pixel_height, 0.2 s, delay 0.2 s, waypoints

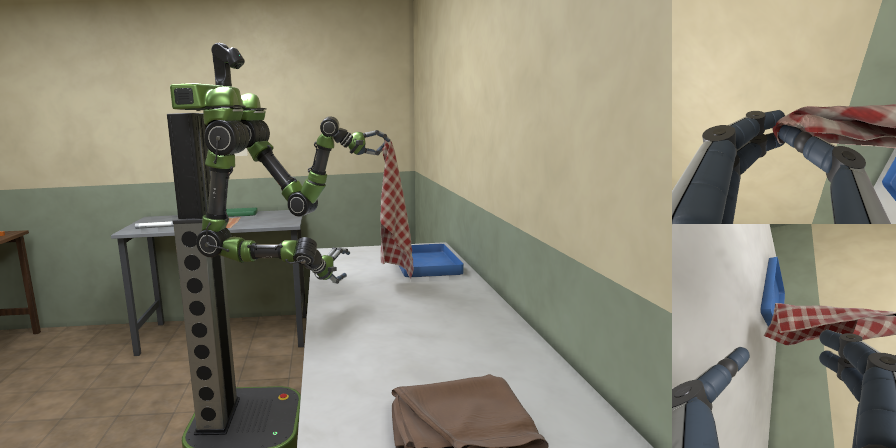R 7 546 1810, 62 14 77, 9 -99 11, 71, tips 0 -44 146, 12 44 146, -12 44 146. L 198 100 1987, 100 0 3, 0 100 0, 0, tips 0 3 140, 12 -7 144, -12 -5 144. Base. Camera 709, -1 21 98, 100 4 0

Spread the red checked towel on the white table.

R344263161503501503499t500500500i500500500m500500500 L386141609500499501500t500484491i500516492m500514493 B500500500
